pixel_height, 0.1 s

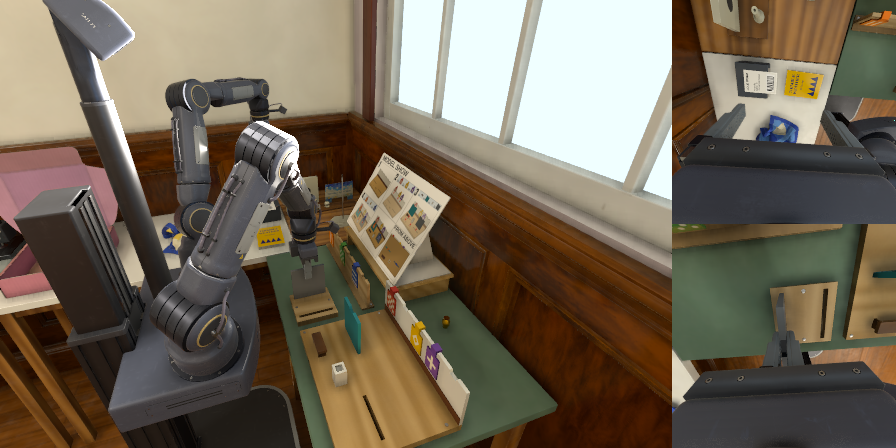R -105 632 828, 0 100 0, 30 0 -95, 7. L -286 396 1292, 0 100 0, 31 0 -95, 110. Base. Camera 719, -2 49 87, 100 3 0

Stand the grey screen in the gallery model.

R306271089500500500498 L264150322 B500500500
